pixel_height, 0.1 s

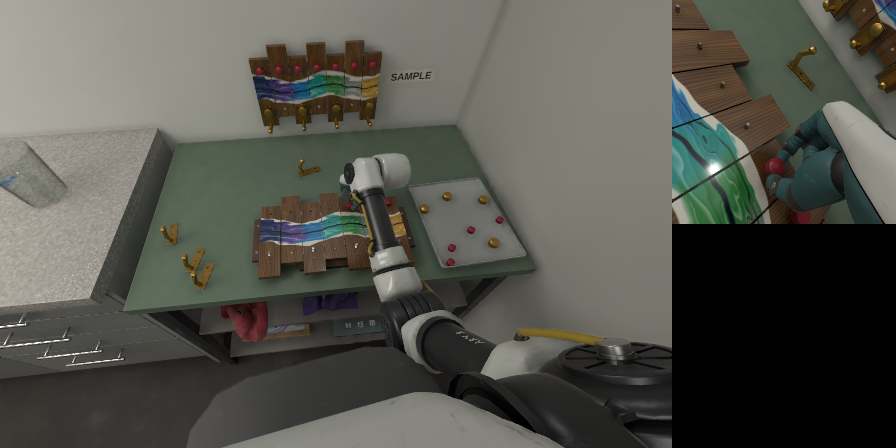R 41 634 532, 0 100 0, -59 0 81, 6, tips 15 32 125, 15 61 125, 7 45 62, -10 43 56, -22 42 51. Base. Head -14 54. Camera 685, 0 81 59, 100 0 0

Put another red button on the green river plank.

R350202049500500500499t500499500i500501500m500500500r500500500l501500501 B500500500 E499500
